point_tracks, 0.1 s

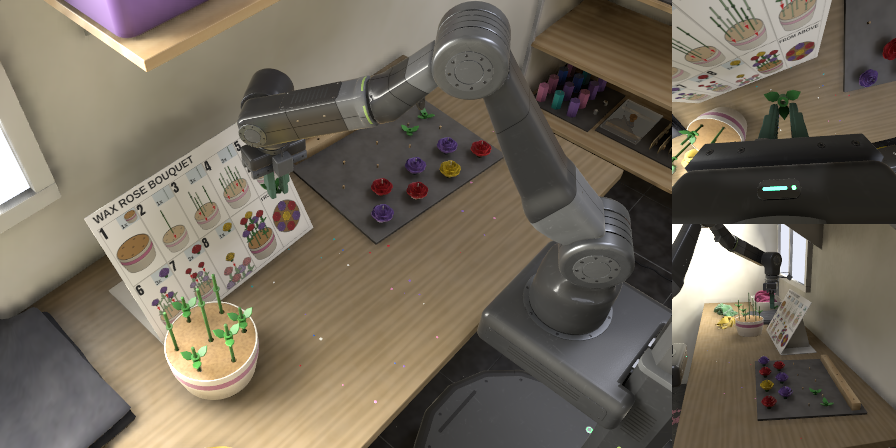R -113 -68 1299, 0 65 76, 85 -40 34, 15. Base. Camera 1988, 0 -65 -76
0: (272.1, 141.7, 1.208)
1: (268.6, 191.3, 1.293)
2: (284.7, 184.3, 1.305)
base: (0.000, 0.000, 0.000)

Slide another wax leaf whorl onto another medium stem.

0: (254.9, 157.9, 1.173)
1: (252.8, 207.5, 1.259)
2: (269.0, 201.4, 1.269)
